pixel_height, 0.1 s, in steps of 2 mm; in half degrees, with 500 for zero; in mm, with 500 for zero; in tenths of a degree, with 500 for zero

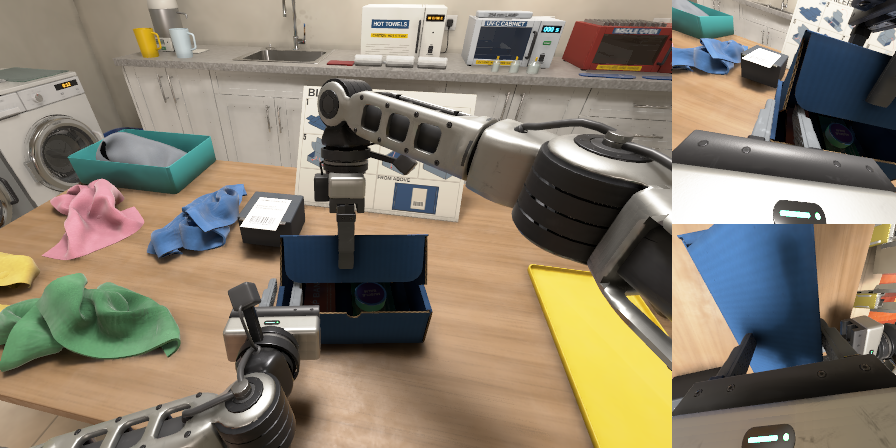R 14 328 383, 0 96 -28, 1 -28 -96, 83. L -77 369 337, -2 23 97, 100 -1 2, 26. Base. Camera 1271, 0 59 80, 100 0 0

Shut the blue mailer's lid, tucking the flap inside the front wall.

R345250468508501500499 L282301451500500500500 B500500500
